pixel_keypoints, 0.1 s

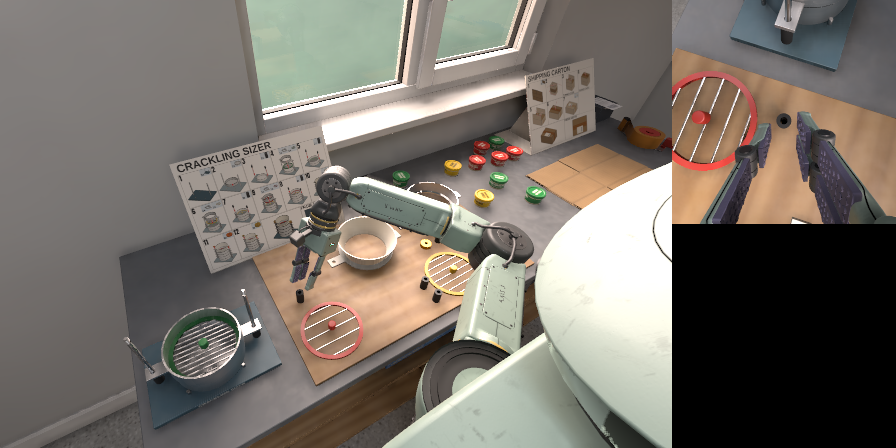R -75 130 819, -29 87 39, -74 -47 49, 27. Base. Camera 736, 0 -73 -69

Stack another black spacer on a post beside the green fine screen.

R480527512
